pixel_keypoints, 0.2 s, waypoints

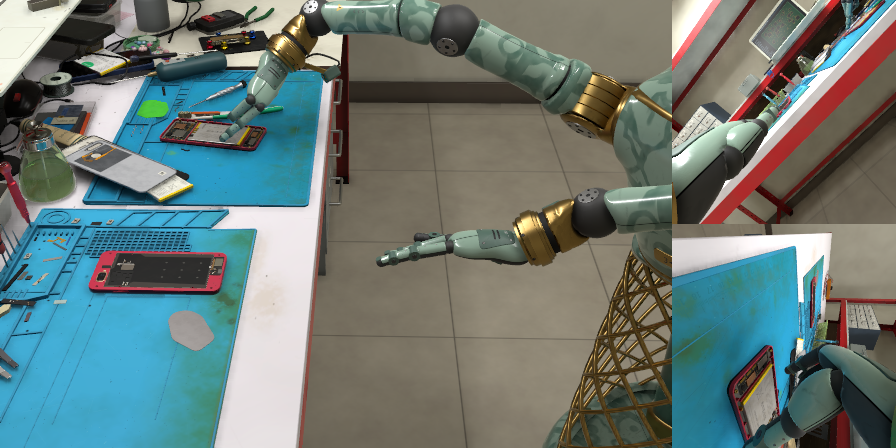R -154 -155 1349, -66 54 53, -21 54 -81, 57, tips 13 -9 104, 13 85 105, 5 37 62. L 127 81 1062, -43 76 49, 91 35 24, 23, tips 47 -87 62, 22 -117 85, 3 -129 86. Camera 1401, -1 -84 -55

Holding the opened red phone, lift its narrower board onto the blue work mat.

R448272500407329501390365498t500500500i500502500m500500501 L655484500622609500587589499t500500500i501498497m500500500
